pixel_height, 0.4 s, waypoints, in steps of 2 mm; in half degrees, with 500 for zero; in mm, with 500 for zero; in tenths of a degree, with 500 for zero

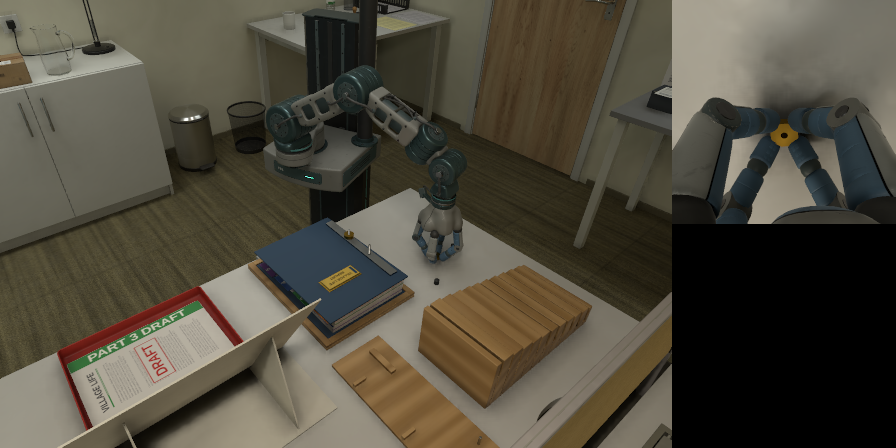R 256 829 994, 0 100 0, 91 0 -42, 19, tips 0 -18 156, 19 0 157, 0 20 157, -19 0 157. Base. Camera 1597, 0 59 81, 100 1 0

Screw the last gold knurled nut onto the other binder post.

R434250389500499500485t500514493i479500488m500479488r522500488
